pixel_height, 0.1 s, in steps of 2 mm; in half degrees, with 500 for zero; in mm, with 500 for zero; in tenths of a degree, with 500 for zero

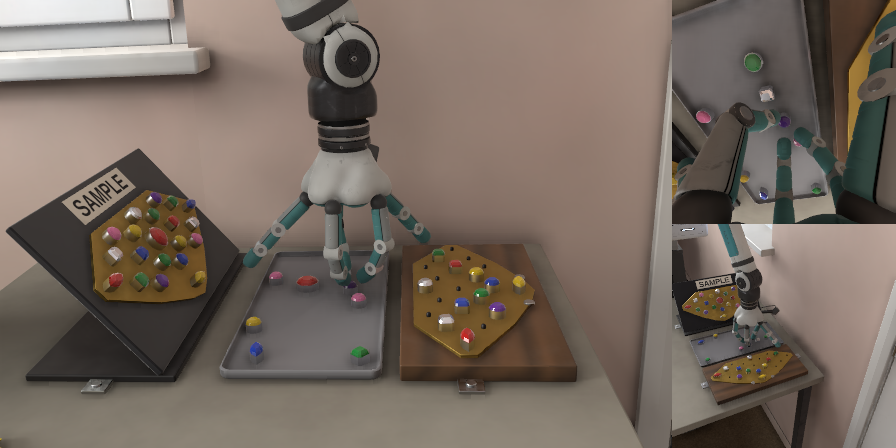R 0 323 807, -1 100 0, 28 0 -96, 24, tips 0 -20 146, 113 -37 129, 12 16 146, -12 16 146, -113 -36 129. Base. Camera 1100, -2 31 95, 100 5 0

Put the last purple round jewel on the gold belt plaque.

R349277382t500500500i500500500m500499500r500500500l500500500
